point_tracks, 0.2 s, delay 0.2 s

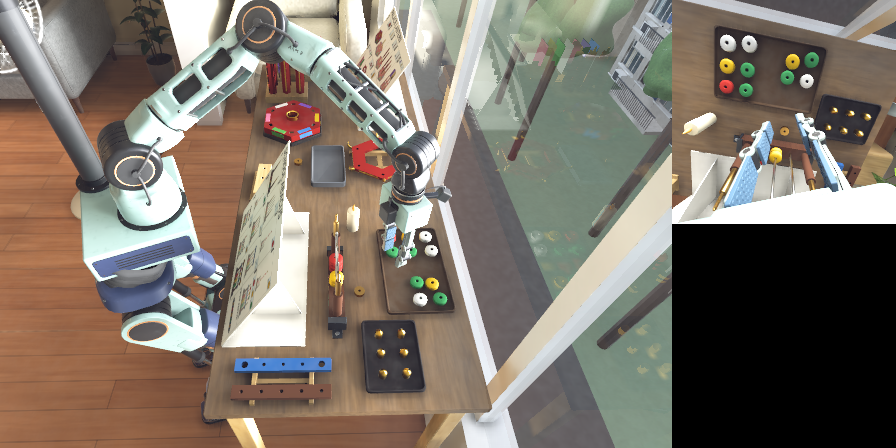R 135 61 964, -3 66 75, 47 67 -57, 42. Base. Camera 921, 2 -66 -75
0: (401.5, 214.2, 0.873)
1: (386.6, 240.1, 0.981)
2: (401.5, 259.2, 0.946)
base: (0.000, 0.000, 0.000)

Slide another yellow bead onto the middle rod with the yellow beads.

0: (415.6, 221.6, 0.894)
1: (403.2, 245.3, 1.004)
2: (410.9, 266.3, 0.964)
